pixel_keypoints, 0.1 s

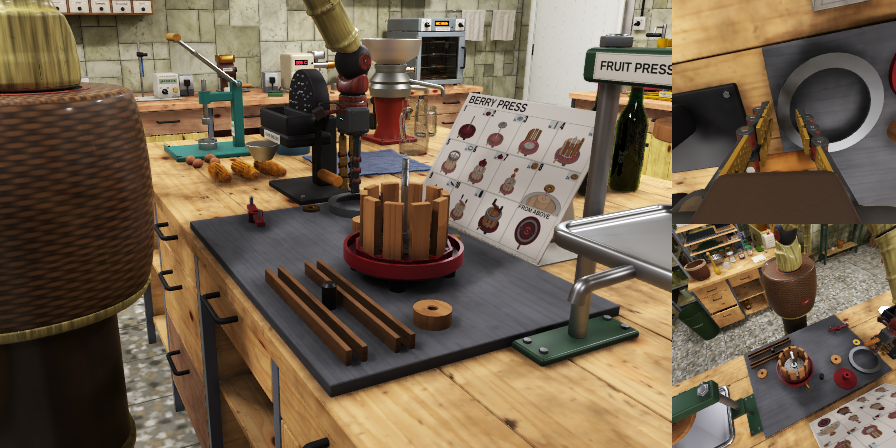R 37 -99 1434, 0 95 31, 32 29 -90, 34. Base. Camera 1234, 0 -95 -31

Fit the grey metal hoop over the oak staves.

R515372505 B500500500
